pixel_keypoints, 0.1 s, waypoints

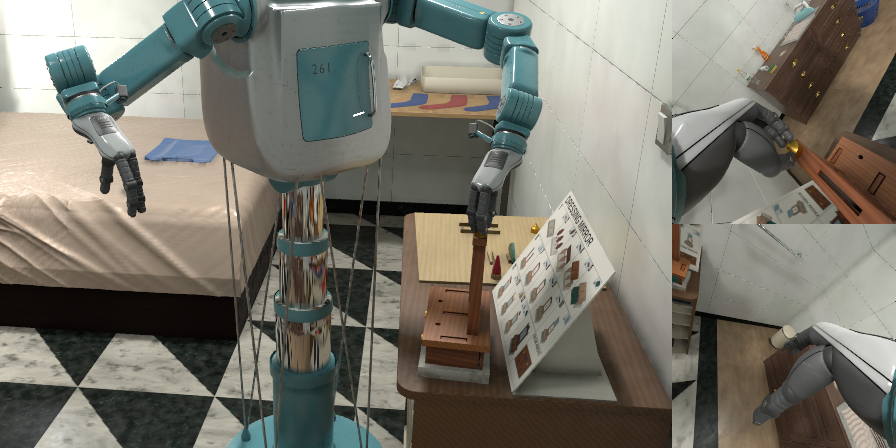R -355 -45 1263, -1 92 38, 65 30 -70, 96, tips 15 -12 123, 21 106 124, 4 106 125. L 268 0 1402, -3 94 35, 48 -30 82, 16, tips 12 -33 122, 23 -63 124, 6 -64 125. Base. Camera 832, 1 -93 -38

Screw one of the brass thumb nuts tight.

R278352499270444499302473500t500500500i500500500 L651406501648493506641507495t503510502i500492501m500493500 B500500500
